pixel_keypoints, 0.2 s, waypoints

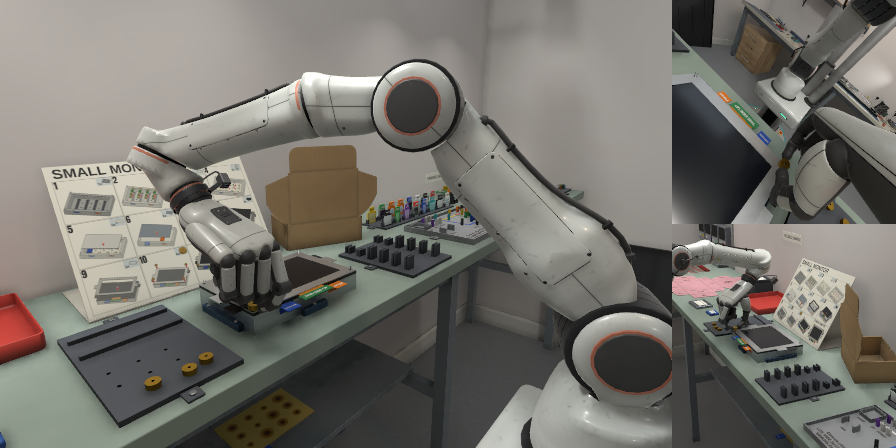R -135 143 653, 7 97 23, 88 5 -48, 7, tips 24 47 155, 25 85 158, 9 64 89, -15 61 80, -31 59 72. Base. Camera 339, -2 -97 -25

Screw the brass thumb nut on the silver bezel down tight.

R409524501409626501425631497t500494500i499506499m500499505r500498503l501498503 B500500500
